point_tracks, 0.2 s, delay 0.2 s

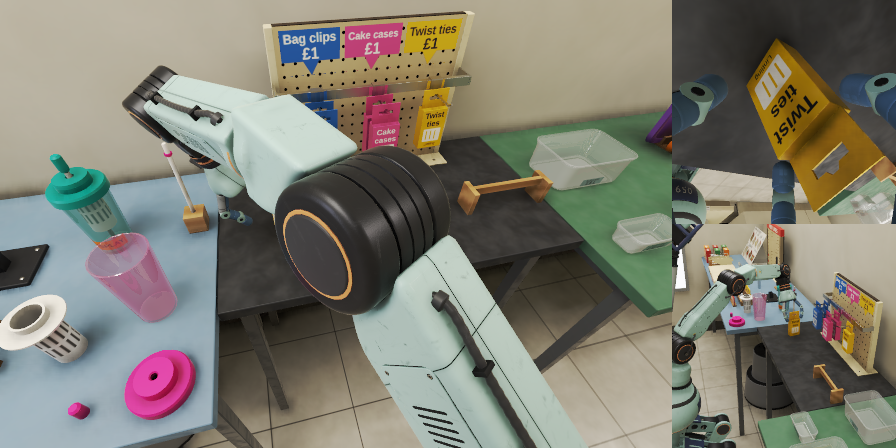R -135 -39 631, 37 48 80, 79 -61 -1, 82, tips 0 -49 147, 43 24 146, -43 24 147. Base. Camera 517, 0 -69 -72
0: (226.8, 165.3, 0.535)
1: (245.2, 219.1, 0.632)
2: (286.6, 187.3, 0.631)
3: (0.000, -0.049, 0.147)
4: (0.043, 0.024, 0.146)
5: (-0.043, 0.024, 0.147)
base: (0.000, 0.000, 0.000)

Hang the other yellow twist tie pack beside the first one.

0: (230.4, 169.9, 0.544)
1: (248.0, 222.2, 0.640)
2: (288.7, 191.0, 0.640)
3: (0.000, -0.050, 0.147)
5: (-0.043, 0.025, 0.147)
